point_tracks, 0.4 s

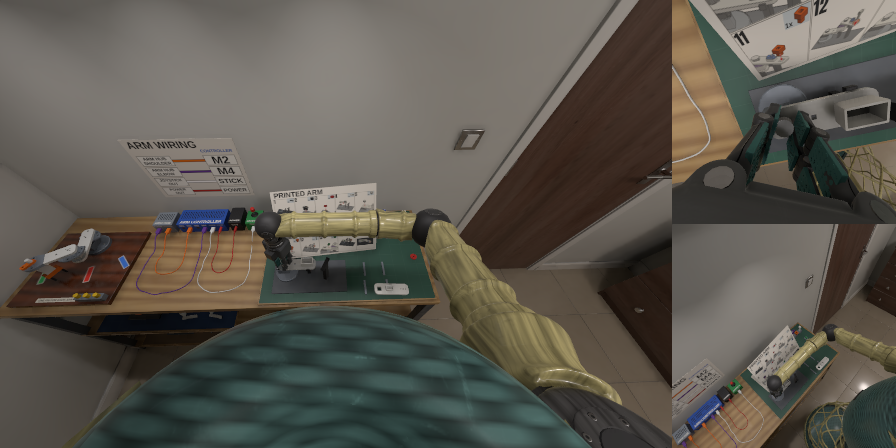R -203 145 867, 0 61 79, 88 37 -29, 21. Head 4 52. Camera 883, 0 -61 -79
0: (276.0, 243.9, 0.772)
1: (278.3, 258.3, 0.873)
2: (286.9, 262.8, 0.861)
head: (0.067, 0.916)

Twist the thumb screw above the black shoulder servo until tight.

0: (276.4, 244.2, 0.774)
1: (281.6, 256.8, 0.880)
2: (283.7, 265.3, 0.857)
head: (0.069, 0.915)
